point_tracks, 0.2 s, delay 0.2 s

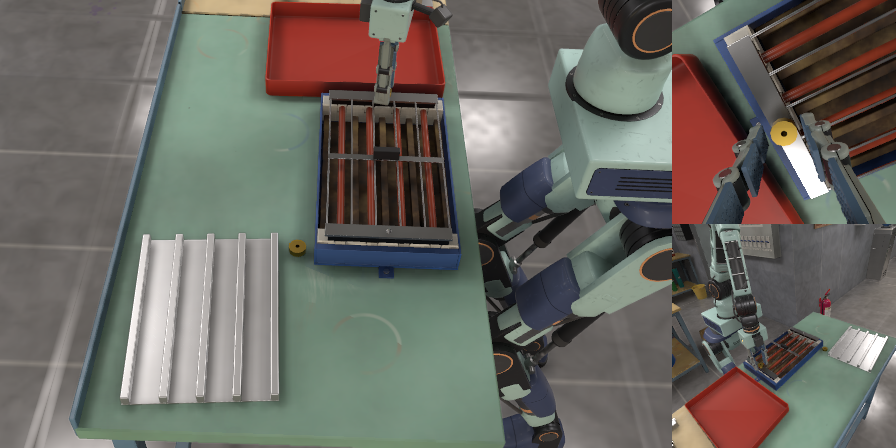R 85 -242 1369, -4 66 75, -21 73 -65, 38. Base. Camera 941, 4 -66 -75
0: (390.3, 24.4, 1.279)
1: (386.7, 73.1, 1.388)
2: (381.0, 93.6, 1.350)
base: (0.000, 0.000, 0.000)

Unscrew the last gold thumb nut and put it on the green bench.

0: (390.5, 24.1, 1.278)
1: (385.8, 76.9, 1.380)
2: (382.3, 89.2, 1.357)
